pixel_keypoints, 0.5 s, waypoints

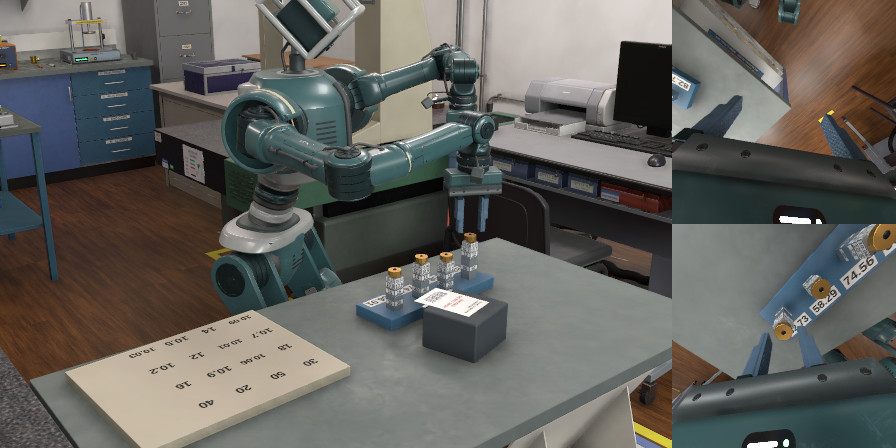R 280 4 1649, 1 94 33, -99 6 -14, 36. L 303 -162 1927, 1 95 32, 41 -30 86, 110. Base. Camera 678, -1 -95 -32

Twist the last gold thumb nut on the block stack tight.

R612365508633447510587451506 L624327500 B500500500
